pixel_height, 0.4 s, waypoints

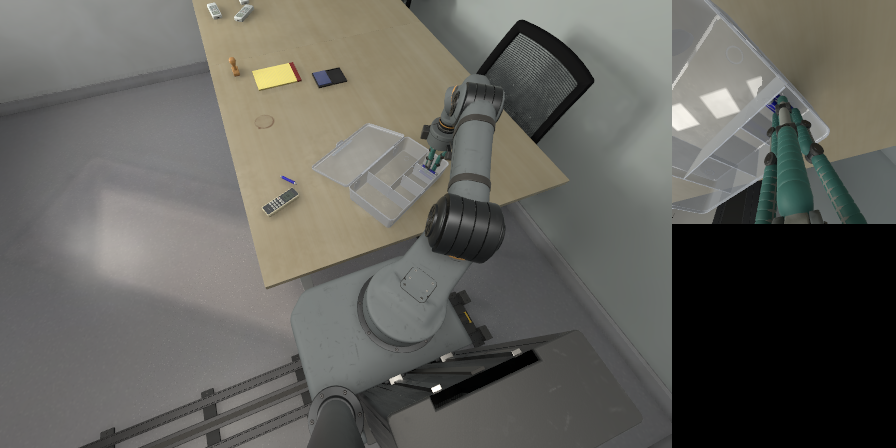R 356 840 688, 1 100 -1, 69 0 72, 19. Base. Camera 875, 0 88 47, 100 0 0

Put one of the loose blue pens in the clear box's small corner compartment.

R428167029501500500515 B500500500
